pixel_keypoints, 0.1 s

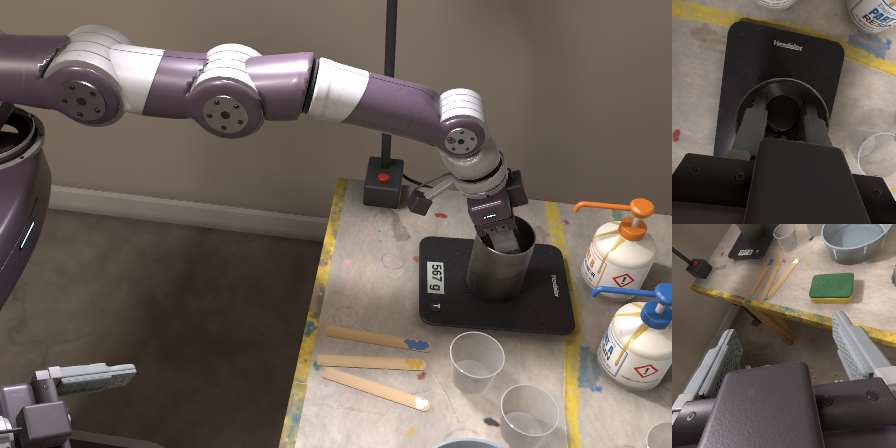R -193 191 684, 73 3 68, 40 79 -46, 94. L 240 26 999, 41 66 63, -7 71 -70, 34. Camera 839, 2 -69 -72

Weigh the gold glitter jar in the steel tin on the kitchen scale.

R167834500 L646440502670537514670521490
